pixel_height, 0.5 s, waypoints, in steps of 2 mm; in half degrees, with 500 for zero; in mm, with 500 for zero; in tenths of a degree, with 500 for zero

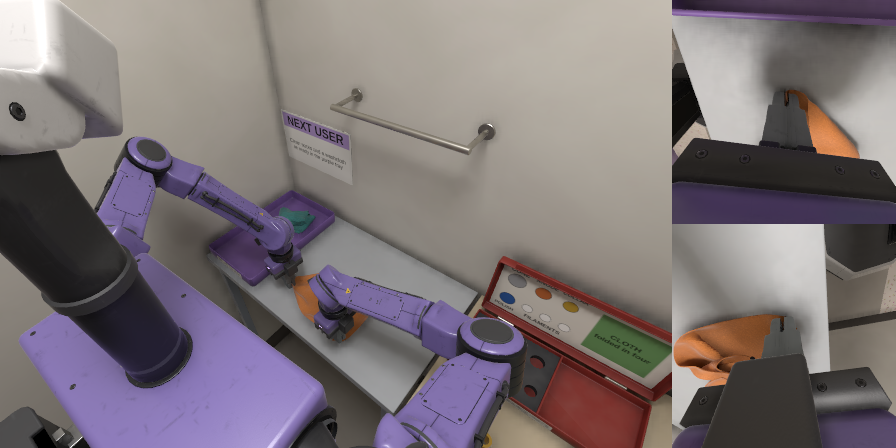R -50 809 459, 1 100 2, -70 2 -72, 3. L -197 824 648, 1 100 1, 77 -1 64, 3. Base. Camera 1638, -5 68 73, 100 7 0

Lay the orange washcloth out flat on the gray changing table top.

R382296488525496476502 L309248488524486475502 B500500500
